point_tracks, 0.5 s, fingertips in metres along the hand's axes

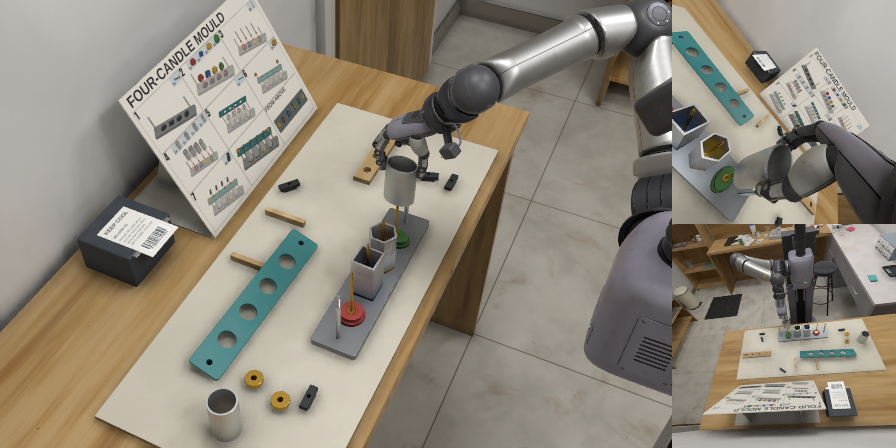R 106 -93 1289, 0 69 72, -91 -31 29, 48, tips 13 7 105, 20 67 105, 6 68 105, -8 36 46. Base. Camera 1063, 0 -69 -72
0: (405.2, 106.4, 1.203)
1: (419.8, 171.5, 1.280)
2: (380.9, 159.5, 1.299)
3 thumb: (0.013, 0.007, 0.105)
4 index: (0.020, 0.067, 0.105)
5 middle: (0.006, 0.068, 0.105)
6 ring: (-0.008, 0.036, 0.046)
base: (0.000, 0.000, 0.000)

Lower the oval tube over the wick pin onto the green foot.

0: (401.4, 144.2, 1.259)
1: (411.6, 203.0, 1.338)
2: (382.4, 194.0, 1.353)
3 thumb: (0.013, 0.020, 0.104)
4 index: (0.020, 0.061, 0.105)
5 middle: (0.006, 0.061, 0.104)
